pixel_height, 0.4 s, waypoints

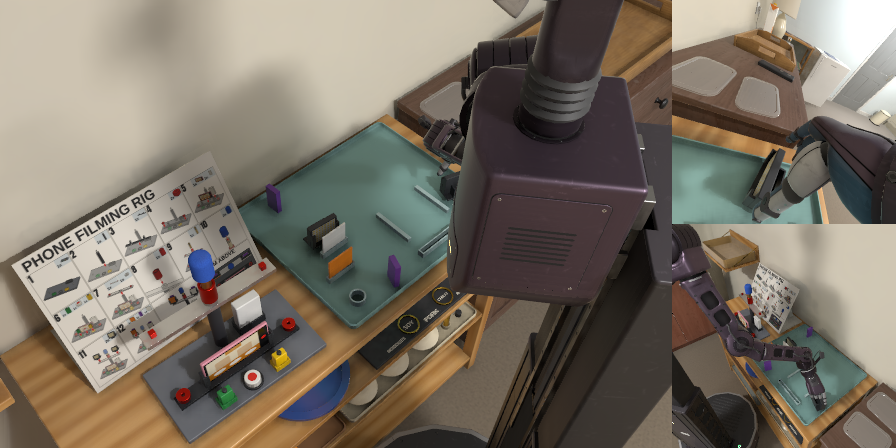R 275 1084 1105, -10 97 23, 92 -1 40, 58, tips 13 -9 103, 12 86 105, 6 37 62, -9 34 55, -18 33 50. Base. Camera 1184, -1 76 65, 100 1 0

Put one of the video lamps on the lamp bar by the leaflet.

R458175067501499501501t500500500i500501499m500500500r500500500l501500499 B500500500
